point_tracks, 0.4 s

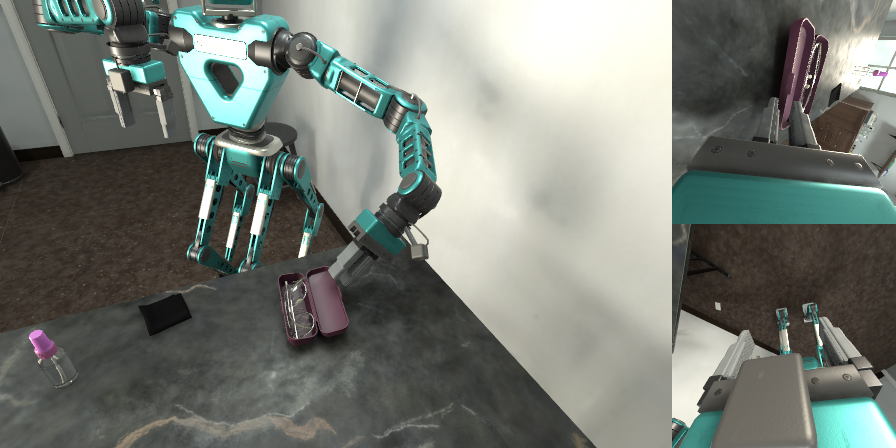R -377 -200 746, -7 79 61, -94 -26 23, 94. L 10 94 694, -67 73 13, -64 -49 -59, 19. Camera 542, 7 -79 -61
0: (131.9, 60.7, 0.673)
1: (171.2, 129.5, 0.732)
2: (124.7, 118.2, 0.759)
10: (384.6, 226.6, 0.678)
11: (333.6, 268.9, 0.682)
12: (346.8, 277.4, 0.705)

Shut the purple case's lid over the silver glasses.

10: (382.7, 229.0, 0.680)
11: (331.7, 270.9, 0.684)
12: (344.8, 279.3, 0.707)
